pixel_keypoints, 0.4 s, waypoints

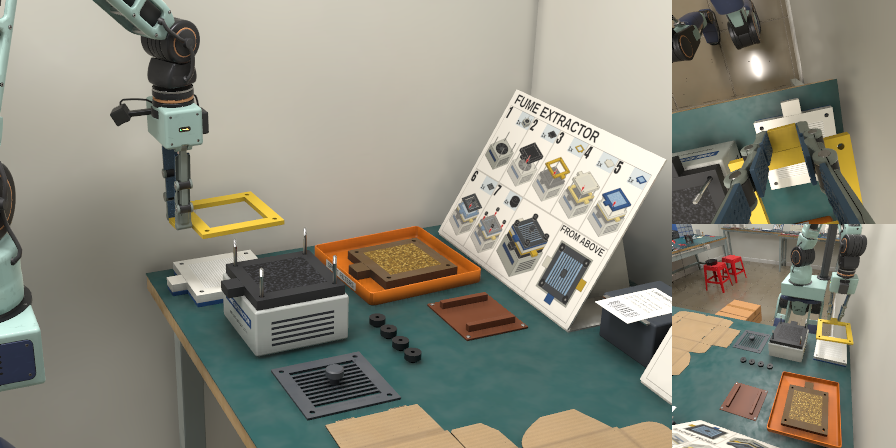R -252 -20 1758, -1 92 39, -45 -36 82, 31. Base. Camera 806, 1 -92 -38

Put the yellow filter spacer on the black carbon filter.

R376365460389480467370472456 B500500500
